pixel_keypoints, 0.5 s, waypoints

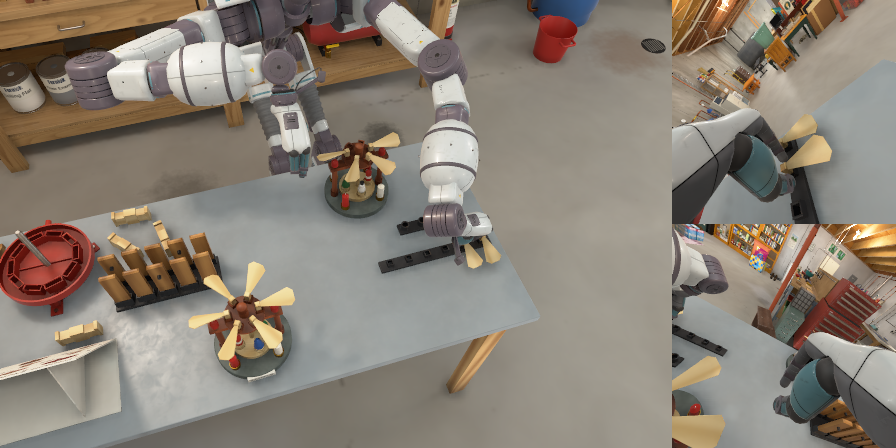R -92 -149 1331, 1 59 81, 15 80 -58, 7, tips 21 39 154, 23 78 155, 9 54 93. L 368 45 1476, -4 35 94, -92 36 -17, 12, tips 21 -36 153, 23 -81 155, 8 -55 93. Base. Camera 1299, 0 -55 -83

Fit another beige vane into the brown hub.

R461362500463409499464416502t500500500i499500499m500500500 L639500501624524501630520500t500491500i501510500m500500499 B500500500
